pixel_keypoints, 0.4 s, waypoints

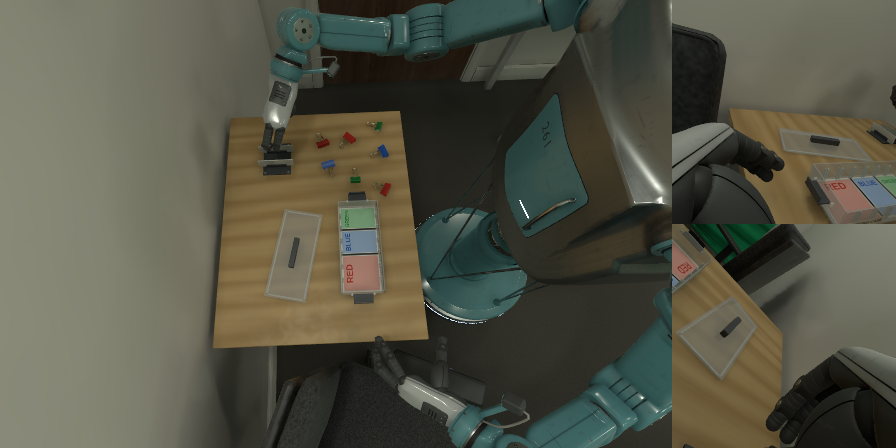R -131 -185 724, -24 42 87, -25 84 -48, 15, tips 15 32 124, 21 61 126, 4 61 126. L 139 221 604, -2 -58 81, 100 -3 -1, 96, tips 15 12 123, 21 -106 124, 4 -106 125. Base. Camera 737, -1 -33 -94

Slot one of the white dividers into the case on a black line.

R447339509432379500432394510t500500500i500500500m500500500 L589777500 B500500500
